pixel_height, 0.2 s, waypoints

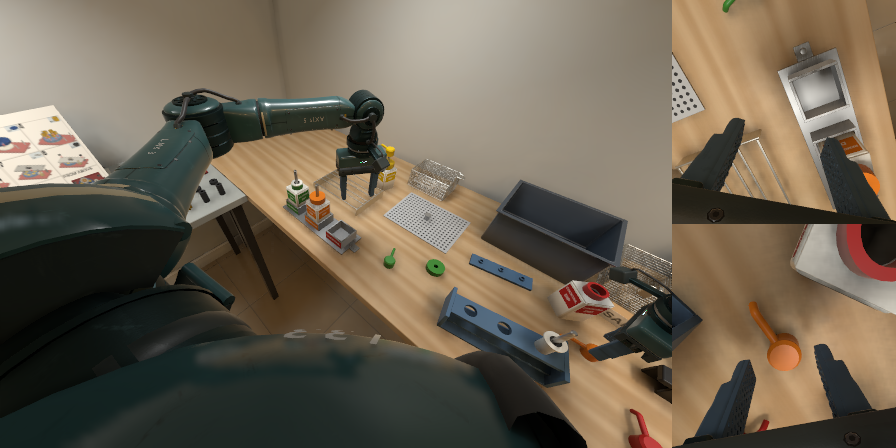R 537 488 129, -1 100 -1, 88 1 47, 50. L 58 379 472, 0 100 -1, -98 0 -17, 65. Base. Camera 539, 0 73 69, 100 0 0

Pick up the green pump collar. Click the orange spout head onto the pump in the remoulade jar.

R606345049501500500500 L376203147500498500500 B500500500
